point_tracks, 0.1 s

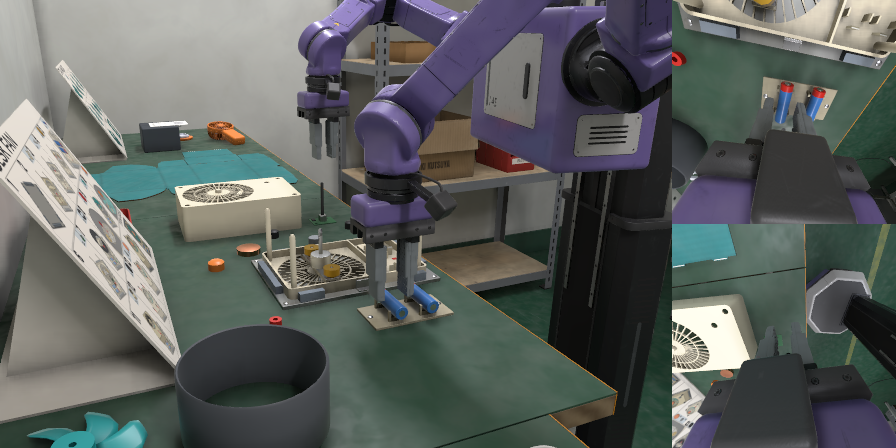R -25 -148 1192, 1 94 33, 91 -14 40, 22. L 72 81 751, 1 95 32, 93 -13 34, 30. Base. Camera 1163, -1 -95 -32
0: (322.1, 91.6, 1.153)
1: (313.6, 152.0, 1.184)
2: (332.2, 150.0, 1.200)
10: (391.9, 196.2, 0.713)
11: (407.5, 282.1, 0.760)
12: (372.6, 288.6, 0.743)
base: (0.000, 0.000, 0.000)

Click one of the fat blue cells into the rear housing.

0: (322.1, 91.5, 1.153)
1: (313.6, 152.0, 1.184)
2: (332.3, 150.0, 1.200)
10: (391.7, 206.4, 0.717)
11: (407.1, 291.2, 0.764)
12: (372.4, 297.8, 0.747)
